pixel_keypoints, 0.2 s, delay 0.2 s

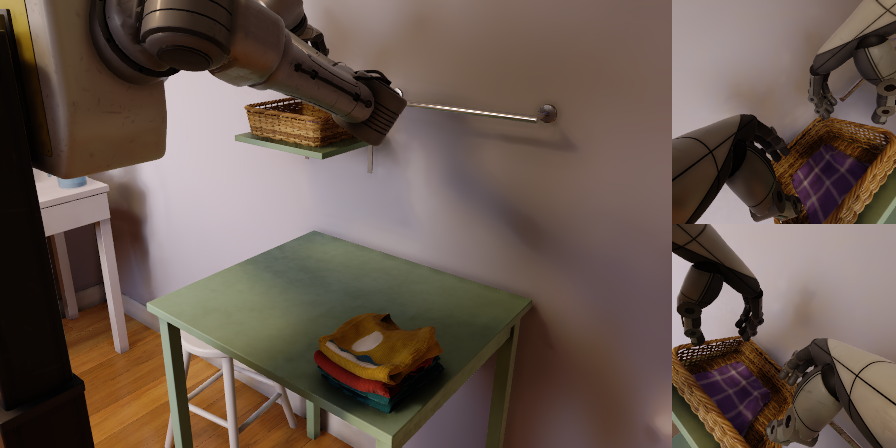R -71 -352 1347, 8 79 60, 37 -59 72, 58, tips 13 14 134, 25 88 135, 6 88 135, -11 89 131. L -172 -386 1429, 25 84 48, -79 46 -40, 56, tips 13 -15 134, 25 -87 136, 7 -87 136, -11 -88 132. Base. Camera 662, 0 -93 -36

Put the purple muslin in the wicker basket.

R460206455456299447477271467t497482499i500517500m500518500r500518500 L402199477399284473437261483t497518500i500483500m500483500r500482500 B500500500
